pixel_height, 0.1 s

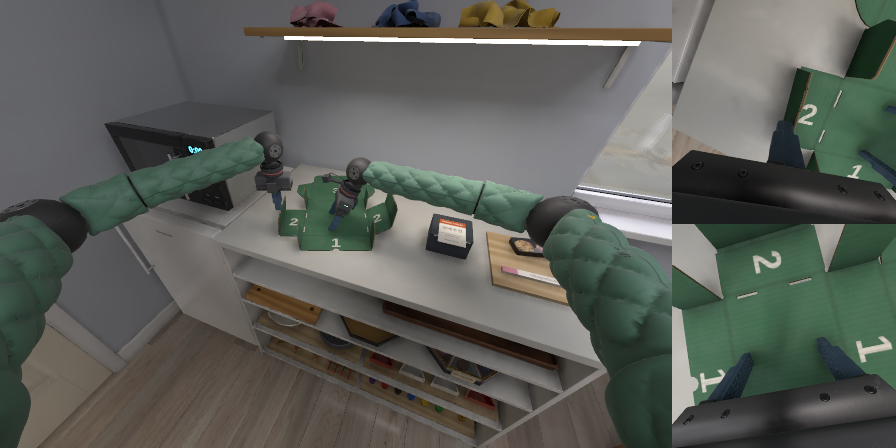R -14 542 712, -43 90 0, 0 0 100, 89. L -199 484 712, 0 100 -1, 100 0 1, 0. Base. Head 0 38. Camera 560, 0 62 78, 100 0 0

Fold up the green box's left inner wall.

R331221005500500499501 L283207065500500495501 B500500500 E500501
